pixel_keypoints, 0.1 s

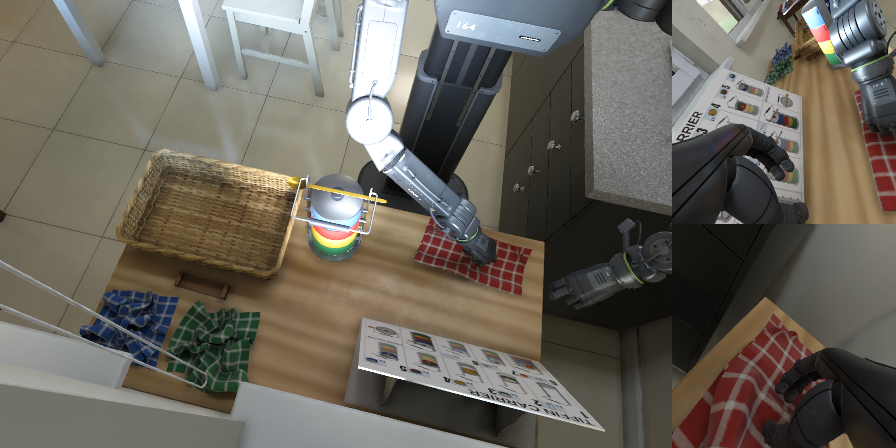R 350 76 1146, -5 42 91, 94 34 -10, 27, tips 13 23 103, 19 63 105, 5 62 104, -8 34 54, -18 33 48. L 462 135 914, -4 42 91, 96 -23 15, 30, tips 13 -18 104, 20 -60 105, 5 -60 105, -8 -34 55, -18 -33 50. Base. Camera 1069, 4 -42 -91

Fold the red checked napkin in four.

R652517502628540501643548502t499502500i500495500m500498499r500500498l501500498 L759569500738593500714603499t500500500i500500500m500500500r500500499l500500500 B500500500
